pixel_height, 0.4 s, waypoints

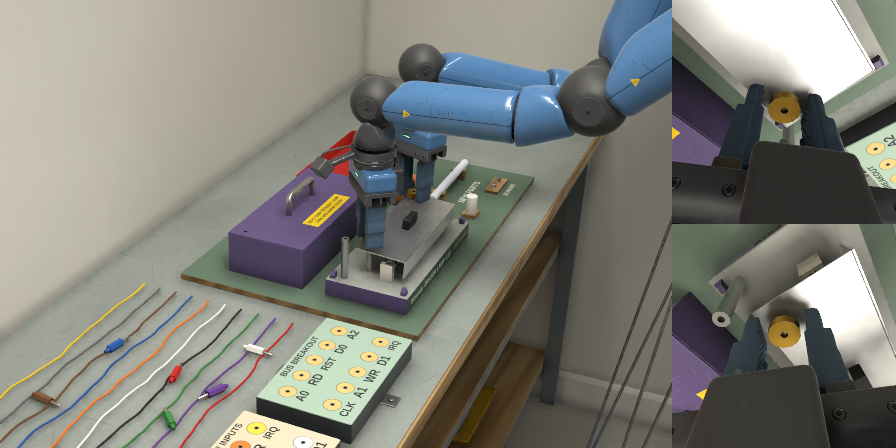R 152 764 1655, 0 100 0, 68 0 -73, 33. L 72 763 1483, 0 100 0, 27 0 -96, 33. Base. Camera 873, 1 45 89, 100 -2 0

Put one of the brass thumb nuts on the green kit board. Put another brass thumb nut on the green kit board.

R413190109500546500500 L369233111500546500500 B500500500
